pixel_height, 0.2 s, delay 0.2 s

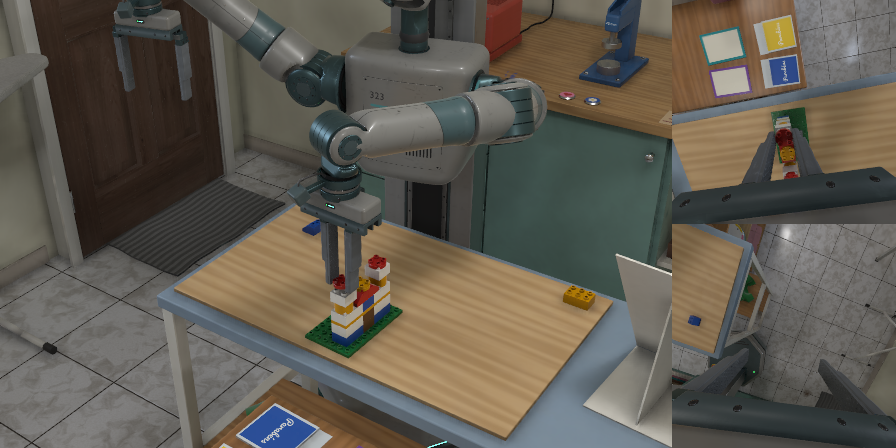R -392 739 1778, 0 100 0, -91 0 41, 128. L -16 867 1254, -1 100 0, -78 -1 63, 30. Base. Camera 1009, -2 52 86, 100 3 0

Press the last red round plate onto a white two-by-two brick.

R157088270500500500500 L341282134500500500490 B500500500
